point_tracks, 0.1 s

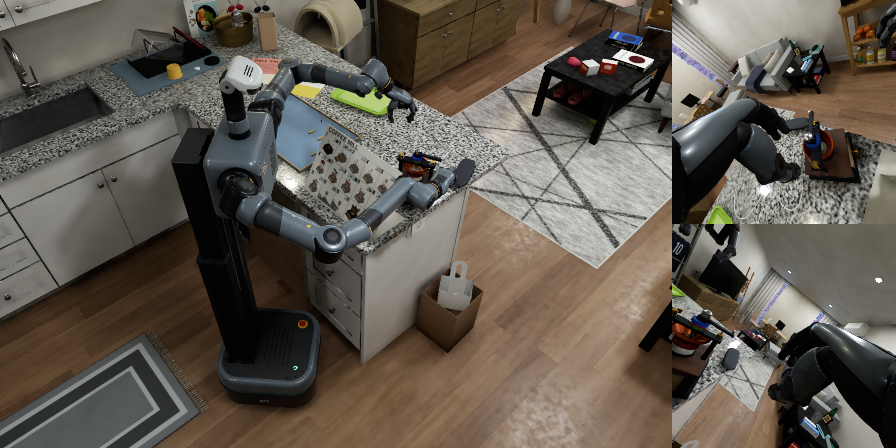R 377 -136 1815, 37 24 90, 48 -88 4, 40, tips 17 18 124, 26 75 125, 6 75 125, -13 40 66. L 244 -396 1964, 3 70 71, -100 9 -5, 49, tips 17 -14 124, 27 -80 125, 6 -80 125, -13 -41 67. Base. Camera 1494, -2 -70 -71
0: (436.8, 172.7, 1.707)
1: (439.4, 191.6, 1.813)
2: (447.5, 176.5, 1.816)
3: (0.017, 0.018, 0.124)
4: (0.026, 0.075, 0.125)
5: (0.006, 0.075, 0.125)
6: (-0.013, 0.040, 0.066)
10: (401.8, 89.6, 1.879)
11: (390.6, 118.5, 1.962)
12: (408.7, 117.1, 1.966)
13: (0.017, -0.014, 0.124)
14: (0.027, -0.080, 0.125)
15: (0.006, -0.080, 0.125)
16: (-0.013, -0.041, 0.067)
base: (0.000, 0.000, 0.000)

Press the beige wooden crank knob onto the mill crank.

0: (436.9, 172.8, 1.707)
1: (439.4, 191.8, 1.813)
2: (447.6, 176.5, 1.816)
6: (-0.013, 0.041, 0.066)
10: (394.0, 84.4, 1.909)
11: (383.2, 113.2, 1.992)
12: (400.8, 111.2, 1.998)
14: (0.027, -0.079, 0.125)
15: (0.006, -0.079, 0.125)
16: (-0.013, -0.040, 0.066)
base: (0.000, 0.000, -0.001)
